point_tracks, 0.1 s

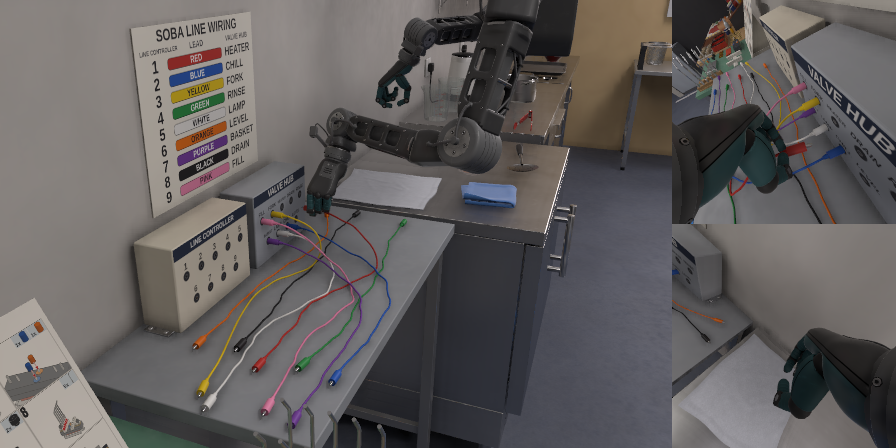R 177 -343 1880, 20 92 33, -95 11 28, 4, tips 17 33 106, 18 61 108, 6 43 74, -10 40 66. L -46 -25 1538, -9 81 59, 37 -52 77, 0, tips 17 -37 106, 19 -54 108, 6 -45 62, -10 -43 56. Base. Camera 672, 0 -92 -39
0: (387.6, 66.7, 1.841)
1: (398.7, 106.6, 1.876)
2: (390.7, 107.9, 1.883)
3: (0.017, 0.033, 0.106)
4: (0.018, 0.061, 0.108)
5: (0.006, 0.043, 0.074)
6: (-0.010, 0.040, 0.066)
10: (320.0, 170.4, 1.468)
11: (317.7, 210.6, 1.546)
12: (314.5, 214.8, 1.530)
13: (0.017, -0.037, 0.106)
14: (0.019, -0.054, 0.108)
15: (0.006, -0.045, 0.062)
16: (-0.010, -0.043, 0.056)
base: (0.000, 0.000, 0.000)

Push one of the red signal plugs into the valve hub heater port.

0: (387.6, 66.6, 1.841)
1: (398.8, 106.6, 1.876)
2: (390.6, 107.9, 1.883)
3: (0.017, 0.032, 0.107)
4: (0.017, 0.061, 0.108)
5: (0.006, 0.044, 0.074)
10: (312.8, 171.0, 1.469)
11: (310.4, 211.5, 1.546)
12: (307.7, 215.7, 1.530)
13: (0.018, -0.044, 0.103)
14: (0.020, -0.047, 0.105)
15: (0.006, -0.045, 0.063)
